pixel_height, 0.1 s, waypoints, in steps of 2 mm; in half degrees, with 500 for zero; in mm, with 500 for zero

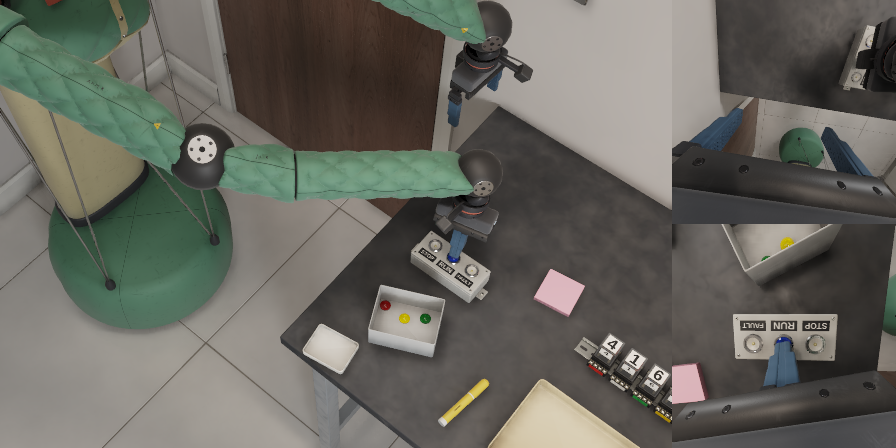R 211 1599 911, -12 97 -23, -89 -1 46, 0. L 242 1409 1134, 0 100 0, -69 0 -73, 110. Camera 2465, -1 85 52, 100 2 0

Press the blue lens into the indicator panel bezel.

R455250431499500500501 L472101528500500500500
